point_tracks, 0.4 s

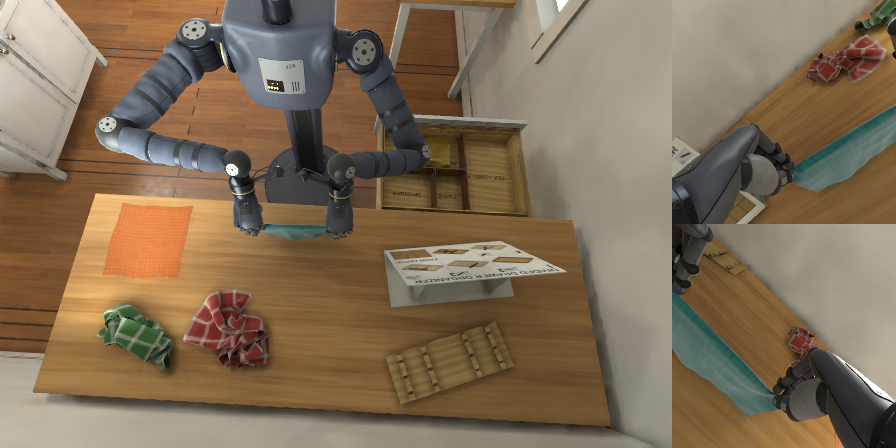R -230 6 941, -1 33 95, 11 94 -32, 0, tips 14 37 125, 22 50 126, 4 49 125, -13 47 121, -27 49 109. L -9 14 929, -1 30 95, 6 -95 30, 0, tips 15 -39 125, 21 -51 126, 4 -48 125, -13 -47 122, -28 -49 109. Base. Camera 1202, 1 -30 -95
0: (249.9, 210.9, 0.827)
1: (259.6, 222.0, 0.944)
2: (259.8, 228.2, 0.937)
3: (0.014, 0.037, 0.125)
4: (0.022, 0.050, 0.126)
5: (0.004, 0.049, 0.125)
6: (-0.013, 0.047, 0.121)
7: (-0.027, 0.049, 0.109)
10: (332.1, 214.9, 0.814)
11: (332.3, 224.6, 0.932)
12: (331.8, 230.9, 0.926)
13: (0.015, -0.039, 0.125)
14: (0.021, -0.051, 0.126)
15: (0.004, -0.048, 0.125)
16: (-0.013, -0.047, 0.122)
17: (-0.028, -0.049, 0.109)
base: (0.000, 0.000, 0.000)

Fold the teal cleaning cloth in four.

0: (247.2, 231.0, 0.815)
1: (257.4, 240.0, 0.931)
2: (257.6, 246.4, 0.925)
3: (0.017, 0.053, 0.119)
4: (0.020, 0.041, 0.121)
5: (0.004, 0.045, 0.123)
6: (-0.013, 0.048, 0.121)
10: (331.1, 235.3, 0.799)
11: (331.3, 242.8, 0.916)
12: (330.9, 249.3, 0.910)
13: (0.016, -0.053, 0.120)
14: (0.021, -0.042, 0.123)
15: (0.004, -0.045, 0.124)
16: (-0.013, -0.048, 0.122)
